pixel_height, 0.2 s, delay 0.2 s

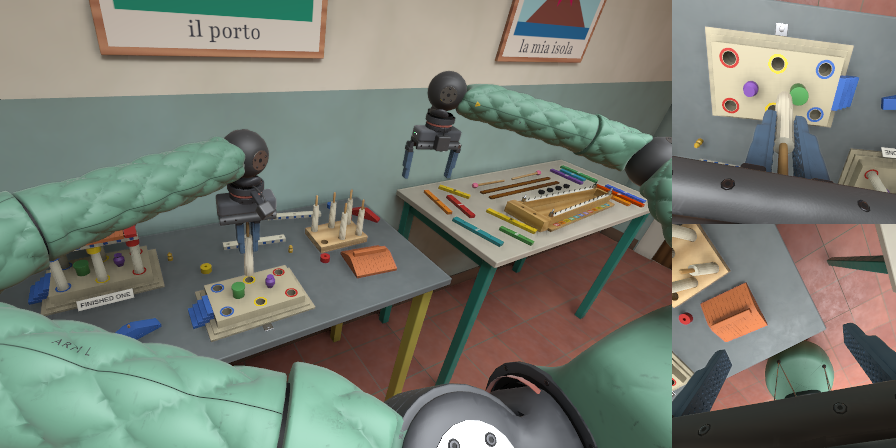R 277 382 900, 0 100 0, 98 0 21, 110. L -143 477 647, 0 100 0, -92 0 -38, 17. Camera 651, 5 53 85, 100 -9 0

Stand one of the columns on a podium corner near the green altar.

R426172269500500500500 L225274136499500500483
